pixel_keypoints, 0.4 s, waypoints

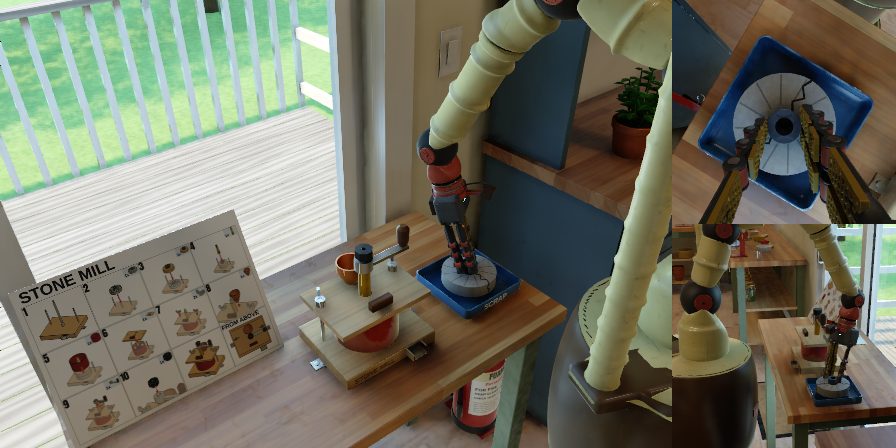R 292 77 1307, 32 84 44, -38 54 -76, 34. Camera 892, -5 -82 -56

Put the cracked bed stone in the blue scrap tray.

R617492507632546511626573502
